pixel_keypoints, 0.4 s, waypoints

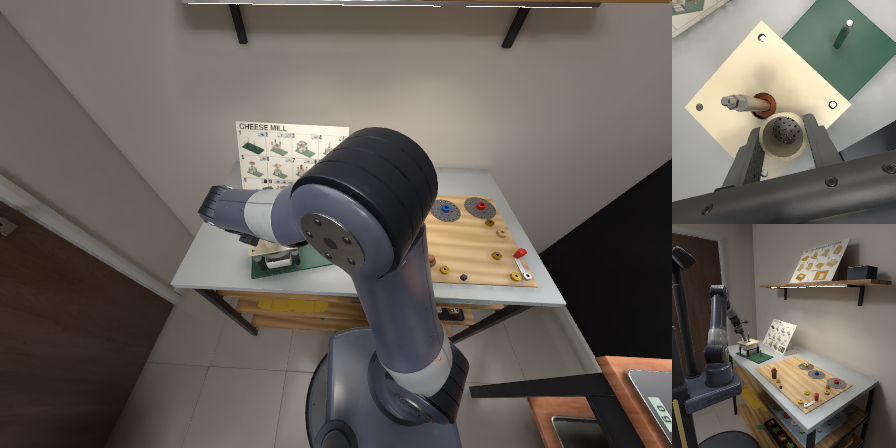R -188 35 639, 12 30 95, 95 25 -20, 41. Base. Camera 679, 0 -62 -78

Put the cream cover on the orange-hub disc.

R415500506426515504442521507 B500500500
